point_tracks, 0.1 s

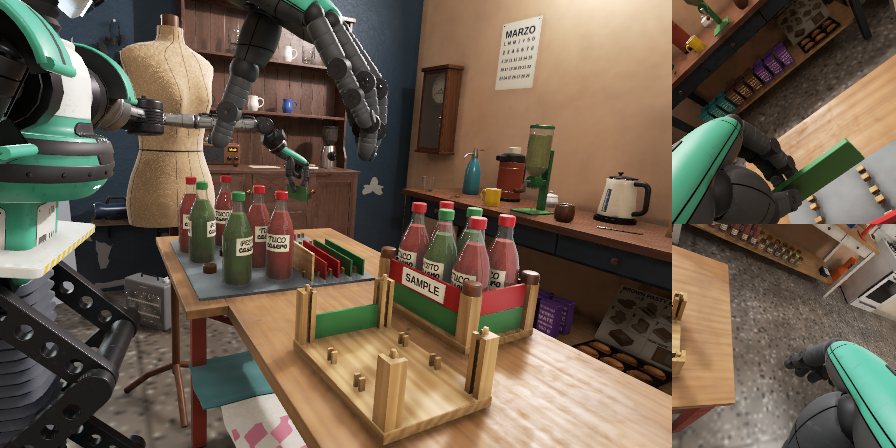R -34 -68 343, -6 98 21, 99 8 -9, 96, tips 15 -12 123, 21 106 124, 4 106 125, -13 107 122, -28 104 102. L -125 -114 1393, -2 97 23, -89 9 -45, 1, tips 15 -38 125, 23 -54 125, 6 -54 126, -10 -43 56, -22 -42 51. Base. Camera 368, 6 -98 -21
0: (299.2, -29.9, 0.318)
1: (220.5, 132.1, 0.348)
2: (365.3, 142.0, 0.338)
3: (0.015, -0.012, 0.123)
4: (0.021, 0.106, 0.124)
5: (0.004, 0.106, 0.125)
6: (-0.013, 0.107, 0.122)
7: (-0.028, 0.104, 0.102)
10: (295.9, 149.4, 1.365)
11: (292.9, 187.4, 1.388)
12: (299.0, 187.1, 1.398)
13: (0.015, -0.038, 0.125)
14: (0.023, -0.054, 0.125)
15: (0.006, -0.054, 0.126)
16: (-0.010, -0.043, 0.056)
17: (-0.022, -0.042, 0.051)
base: (0.000, 0.000, 0.000)

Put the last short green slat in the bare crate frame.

0: (301.9, -29.1, 0.314)
1: (222.0, 134.3, 0.344)
2: (368.2, 144.8, 0.334)
10: (296.4, 148.8, 1.362)
11: (293.5, 187.0, 1.385)
12: (299.3, 186.7, 1.394)
13: (0.016, -0.050, 0.121)
14: (0.022, -0.048, 0.123)
15: (0.006, -0.048, 0.123)
16: (-0.011, -0.043, 0.056)
base: (0.006, -0.031, 0.040)
